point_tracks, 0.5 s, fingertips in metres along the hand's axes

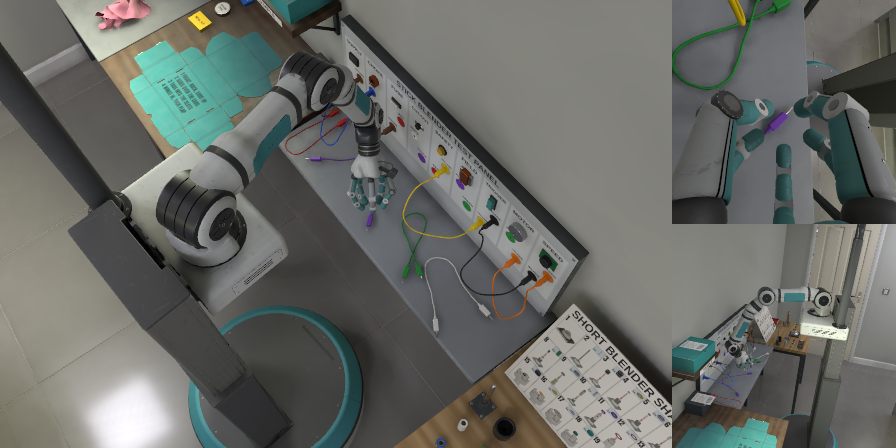R 101 -57 1837, 8 90 43, -94 -7 32, 44, tips 0 -30 147, 28 -9 147, 17 24 146, -18 24 147, -29 -10 147. Base. Camera 1692, -7 -45 -89
0: (368.9, 162.1, 1.785)
1: (382.4, 203.4, 1.826)
2: (360.3, 201.9, 1.847)
3 thumb: (0.000, -0.030, 0.147)
4 index: (0.028, -0.009, 0.147)
5 middle: (0.017, 0.024, 0.146)
6 ring: (-0.018, 0.024, 0.147)
7 little: (-0.029, -0.010, 0.147)
base: (0.000, 0.000, 0.000)

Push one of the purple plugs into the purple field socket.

0: (368.6, 166.4, 1.797)
1: (382.3, 207.2, 1.839)
2: (360.2, 205.8, 1.859)
3 thumb: (0.000, -0.030, 0.146)
4 index: (0.028, -0.009, 0.146)
5 middle: (0.018, 0.024, 0.146)
